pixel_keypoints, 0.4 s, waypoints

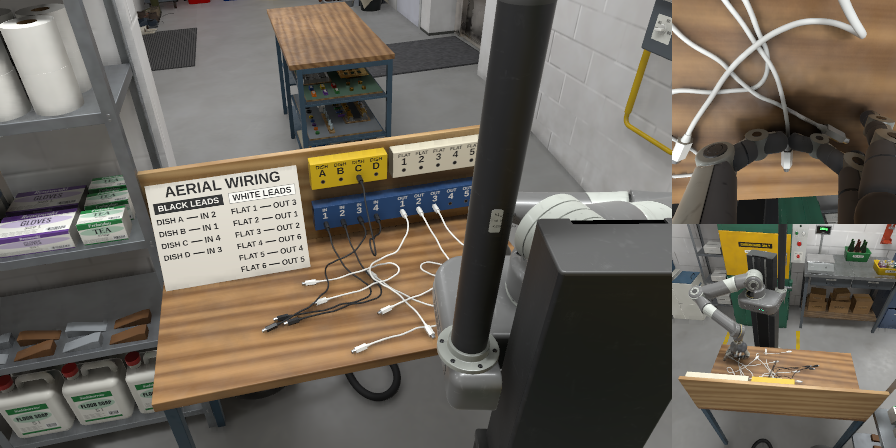R 383 184 1301, 11 79 60, 98 -20 8, 0, tips 0 -8 158, 30 105 171, 0 15 160, -30 105 171. Base. Camera 944, -4 -80 -59

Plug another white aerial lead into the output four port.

R650553500639607499653602500t500486500i500519487m500504500r500519486 B500500500
